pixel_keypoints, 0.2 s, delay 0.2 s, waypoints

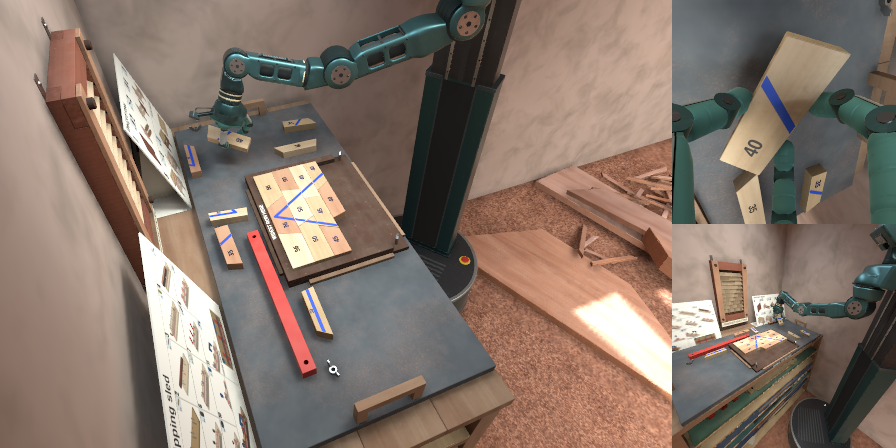R -314 -266 1295, -20 34 92, 22 -90 38, 47, tips 0 -36 153, 26 15 152, -26 15 152. Base. Camera 872, 1 -69 -72

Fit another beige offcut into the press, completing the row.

R400334500392377499386353485t500516495i490493496m510494496 B500500500
